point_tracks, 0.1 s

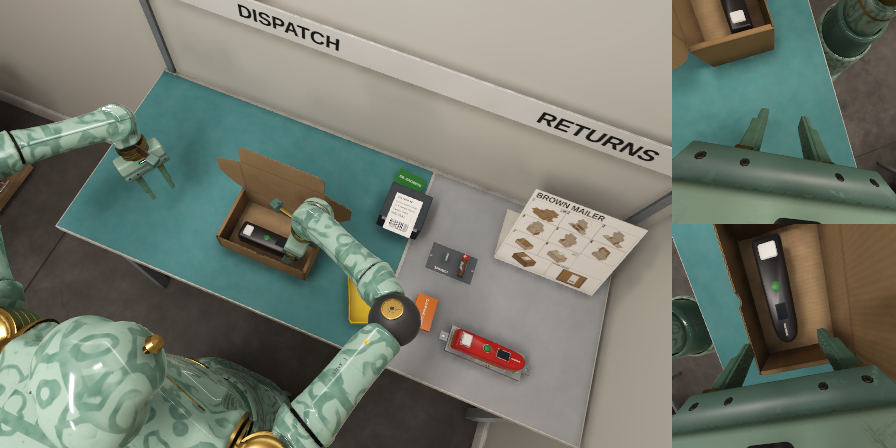R -104 47 1188, -26 28 93, 39 -85 36, 89. L -441 -90 1180, 20 64 75, -79 55 -26, 42. Base. Camera 1235, 5 -37 -93
0: (303.5, 229.3, 1.077)
1: (284.8, 260.6, 1.168)
2: (303.0, 223.5, 1.208)
10: (135.3, 151.6, 1.091)
11: (148.7, 194.0, 1.172)
12: (170.8, 180.9, 1.188)
base: (0.000, 0.000, 0.000)

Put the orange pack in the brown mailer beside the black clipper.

0: (326.0, 239.5, 1.069)
1: (304.8, 271.2, 1.159)
2: (322.8, 231.8, 1.200)
10: (135.1, 151.6, 1.091)
11: (148.5, 194.0, 1.172)
12: (170.6, 180.8, 1.189)
